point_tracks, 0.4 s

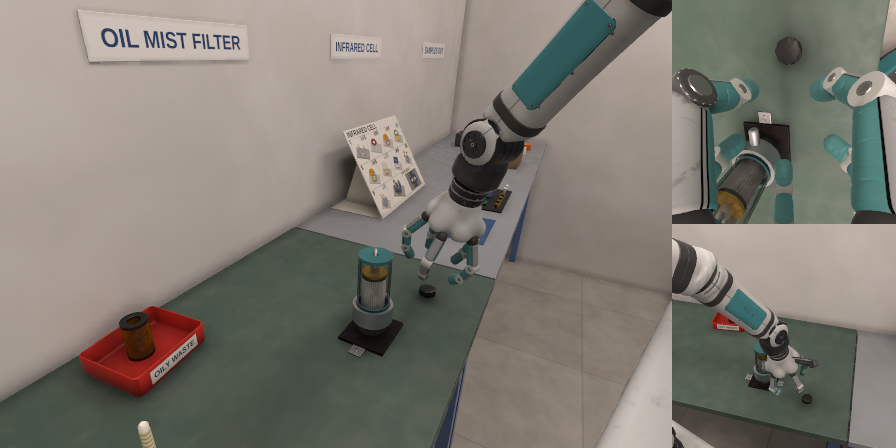R 188 69 728, -17 76 63, 0 64 -77, 78, tips 0 -46 146, 45 -14 146, 28 38 146, -28 38 146, -44 -14 146. Base. Camera 483, 1 -91 -40
0: (457.5, 210.0, 0.653)
1: (429.1, 242.1, 0.766)
2: (439.2, 278.6, 0.691)
3: (0.000, -0.046, 0.146)
4: (0.045, -0.014, 0.146)
5: (0.028, 0.038, 0.146)
6: (-0.028, 0.038, 0.146)
7: (-0.044, -0.014, 0.146)
base: (0.000, 0.000, 0.000)

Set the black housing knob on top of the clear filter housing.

0: (460.9, 227.5, 0.705)
1: (435.1, 250.6, 0.823)
2: (439.6, 287.3, 0.752)
5: (0.027, 0.038, 0.146)
